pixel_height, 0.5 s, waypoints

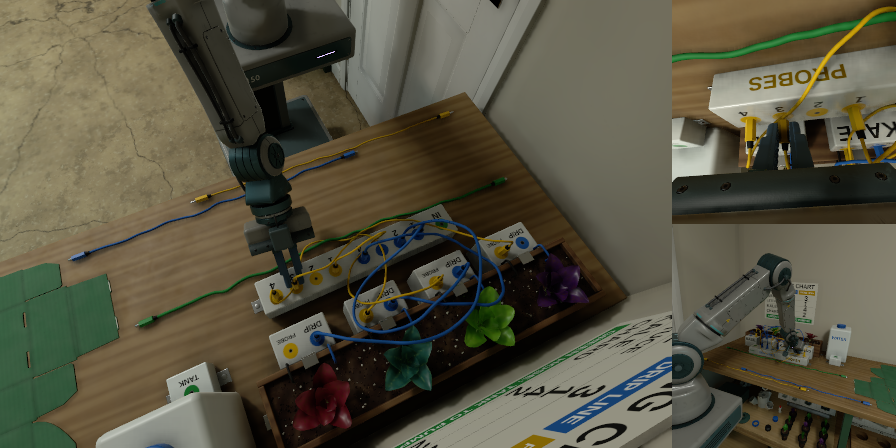R -75 643 186, 22 70 -68, 95 1 32, 11. Camera 714, 0 91 42, 100 0 0

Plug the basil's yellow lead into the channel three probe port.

R293279061500500500489
